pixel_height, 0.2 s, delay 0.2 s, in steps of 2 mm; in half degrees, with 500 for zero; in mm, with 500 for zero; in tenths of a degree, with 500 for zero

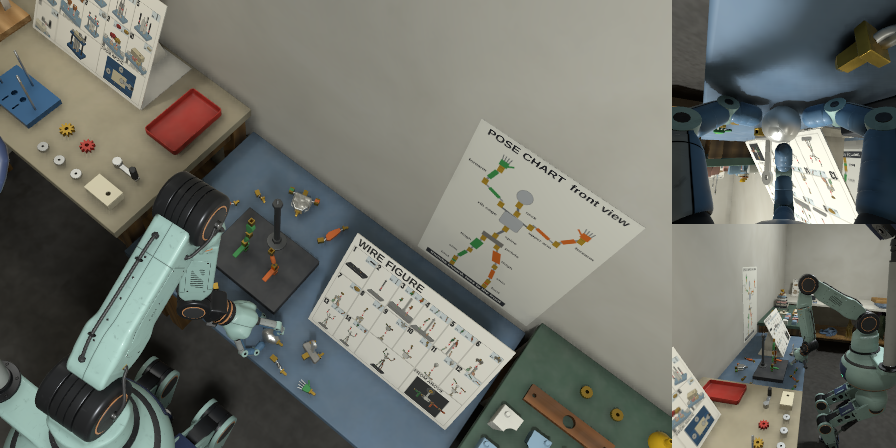R -19 1516 442, 66 75 -9, 48 -32 82, 41, tips 0 -30 132, 24 13 132, -24 14 131. Base. Camera 2192, 8 89 44, 100 -9 0

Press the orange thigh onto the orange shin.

R269333340500500500502t500501500i501501500m499501501 B500500500
